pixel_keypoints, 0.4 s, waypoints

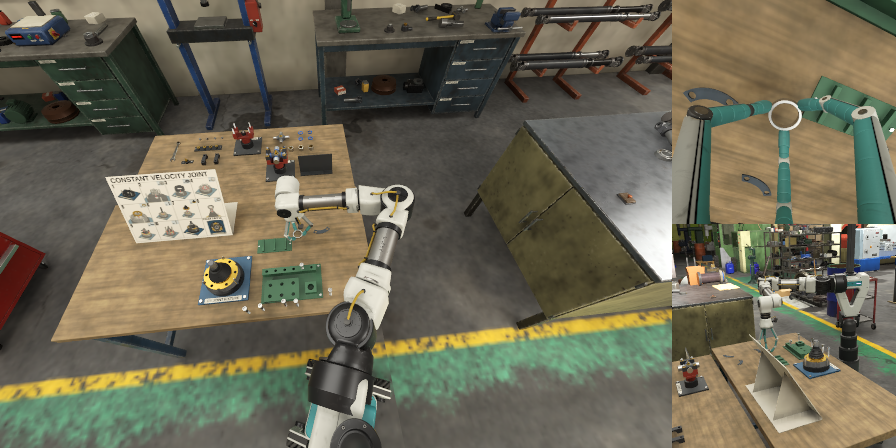R -167 42 1111, 0 55 84, -100 -4 2, 37, tips 0 -24 199, 23 13 199, -22 13 199. Base. Head -76 56. Camera 986, 0 -55 -83

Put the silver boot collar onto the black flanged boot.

R420500383433525394422524394t500511497i484491495m517490495 B500500500
